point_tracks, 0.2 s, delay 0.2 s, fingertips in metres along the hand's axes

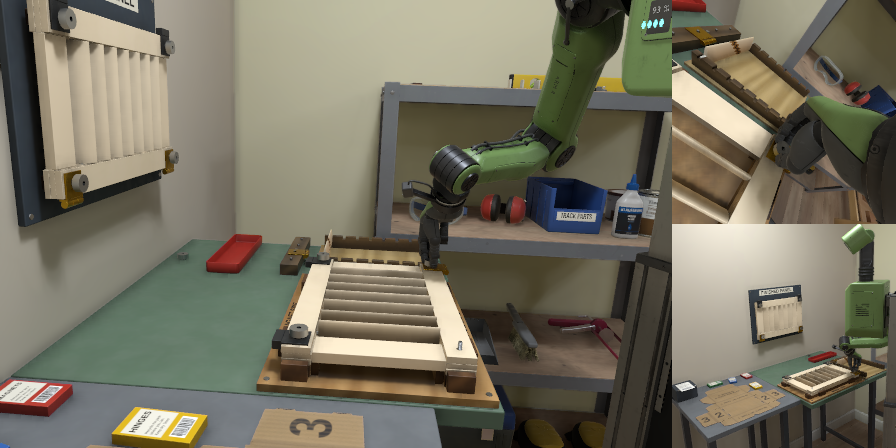R 191 71 1036, -1 97 23, 1 -23 97, 16, tips 11 29 123, 24 58 125, 9 62 125, -10 43 56. Base. Camera 364, 4 -97 -23
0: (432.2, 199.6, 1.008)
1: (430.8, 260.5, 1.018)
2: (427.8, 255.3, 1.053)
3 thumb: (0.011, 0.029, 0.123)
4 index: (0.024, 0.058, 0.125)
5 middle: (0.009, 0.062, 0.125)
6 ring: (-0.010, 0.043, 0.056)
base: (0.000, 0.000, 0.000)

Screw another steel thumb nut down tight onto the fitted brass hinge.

0: (435.4, 200.5, 1.008)
1: (430.4, 260.1, 1.026)
2: (429.6, 257.2, 1.045)
3 thumb: (0.022, 0.061, 0.109)
4 index: (0.021, 0.043, 0.118)
5 middle: (0.006, 0.044, 0.117)
